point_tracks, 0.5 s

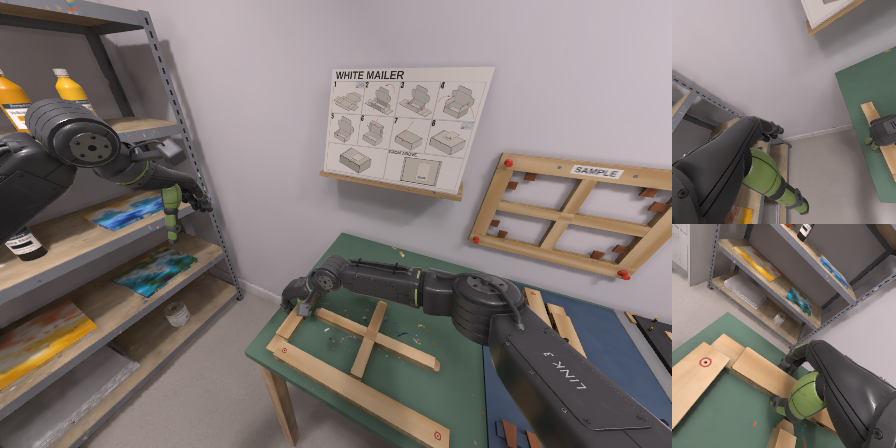R -110 258 652, -1 84 54, -90 -24 36, 35, tips 15 22 124, 24 72 126, 6 72 125, -10 42 56, -22 42 51. L -306 -7 476, 0 84 55, -5 55 -83, 96, tips 15 12 123, 21 -106 124, 4 -106 125, -13 -107 122, -28 -104 102. Base. Camera 590, 0 -84 -54
0: (293.5, 283.0, 0.587)
1: (305.3, 315.3, 0.642)
2: (289.6, 308.1, 0.661)
3: (0.015, 0.022, 0.124)
4: (0.024, 0.072, 0.126)
5: (0.006, 0.072, 0.125)
6: (-0.010, 0.042, 0.056)
7: (-0.022, 0.042, 0.051)
10: (167.5, 164.4, 0.410)
11: (172.9, 236.0, 0.427)
12: (205.2, 206.4, 0.524)
13: (0.015, 0.012, 0.123)
14: (0.021, -0.106, 0.124)
15: (0.004, -0.106, 0.125)
16: (-0.013, -0.107, 0.122)
17: (-0.028, -0.104, 0.102)
base: (0.000, 0.000, 0.000)

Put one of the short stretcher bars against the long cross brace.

0: (301.2, 286.4, 0.578)
1: (310.3, 318.0, 0.636)
2: (298.5, 312.6, 0.650)
3: (0.017, 0.043, 0.119)
4: (0.023, 0.061, 0.123)
5: (0.006, 0.063, 0.122)
6: (-0.010, 0.042, 0.057)
10: (167.8, 164.4, 0.410)
11: (173.1, 236.0, 0.428)
12: (205.4, 206.4, 0.524)
